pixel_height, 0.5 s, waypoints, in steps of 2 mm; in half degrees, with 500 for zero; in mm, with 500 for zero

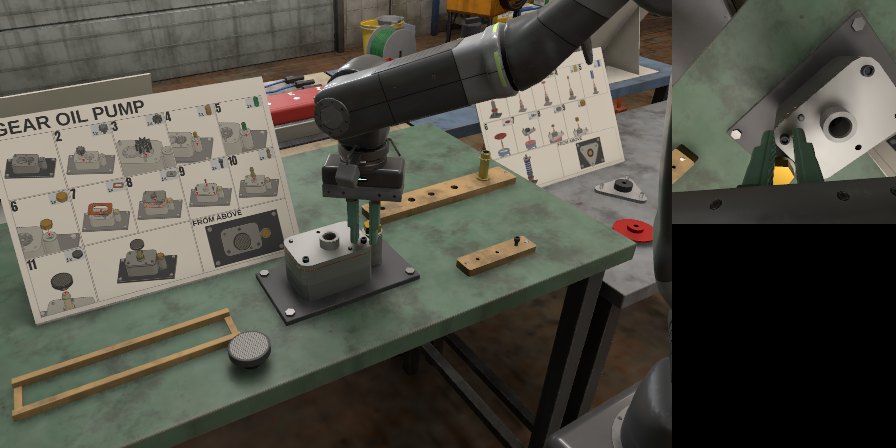R 29 469 703, 0 100 0, -98 0 19, 17. Camera 1401, -1 54 84, 100 3 0

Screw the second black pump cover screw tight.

R363233466500378500483
